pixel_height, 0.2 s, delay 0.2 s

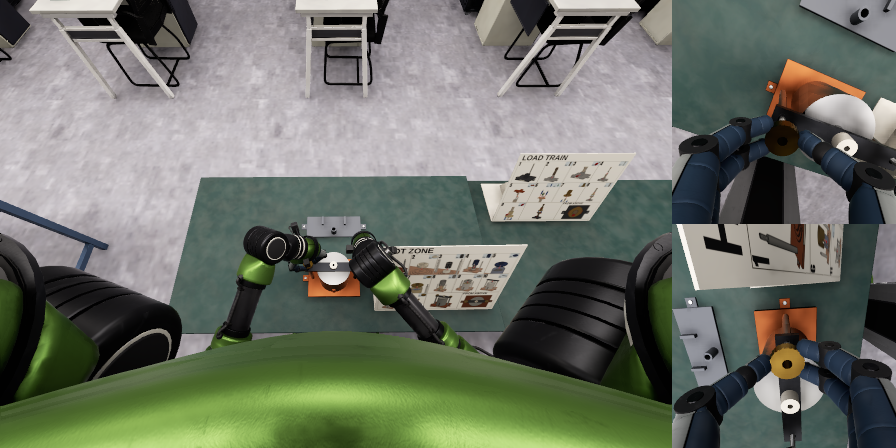R 72 749 214, 0 100 0, 4 0 -100, 21, tips 0 -18 145, 12 19 147, -12 19 146. L -84 751 209, 0 100 0, 96 0 29, 21, tips 0 20 145, 12 -18 147, -12 -19 146. Base. Head 0 66. Camera 968, 0 91 41, 100 0 0

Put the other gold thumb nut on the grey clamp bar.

R358261215499500499485t500513495i500487496m500487496 L307262214500499500485t500487495i500512496m500512495 B500500500
